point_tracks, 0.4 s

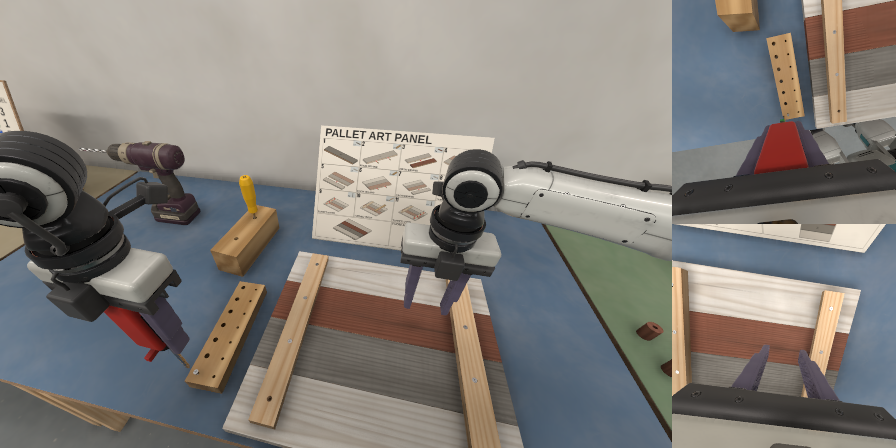R 166 145 493, 0 76 64, 98 14 -16, 54. L -246 162 381, 0 76 65, 97 15 -17, 42. Base. Head 0 40. Camera 516, 0 -77 -64
0: (442.1, 257.3, 0.416)
1: (404.7, 298.1, 0.499)
2: (446.4, 305.5, 0.487)
10: (117.7, 284.7, 0.303)
11: (180.8, 341.5, 0.376)
12: (143.1, 332.0, 0.386)
base: (0.000, 0.000, 0.000)
head: (-0.001, 0.699)

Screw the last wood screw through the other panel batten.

0: (442.2, 257.4, 0.416)
1: (404.7, 298.1, 0.499)
2: (446.4, 305.5, 0.487)
10: (128.5, 291.5, 0.305)
11: (186.2, 345.5, 0.379)
12: (154.1, 338.1, 0.387)
head: (-0.002, 0.699)
